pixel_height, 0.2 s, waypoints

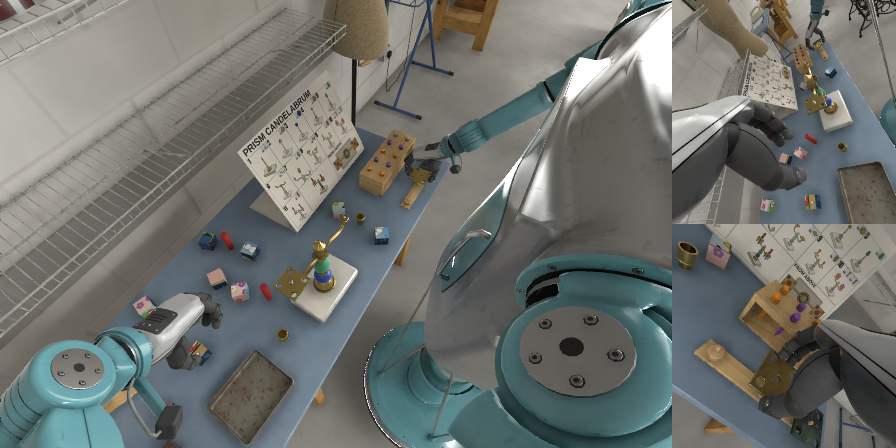R 245 816 734, 0 100 0, -85 0 53, 52, tips 15 12 124, 24 79 125, 6 79 125. L -214 513 141, 0 100 0, -21 0 -98, 41, tips 15 -19 124, 24 -74 125, 7 -75 125. Base. Camera 875, -2 83 56, 100 3 0

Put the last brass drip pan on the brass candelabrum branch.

R415171099500500500485t501525496i499487498m500488497 L201338362500500500501t500500500i500500500m500499500 B500500500
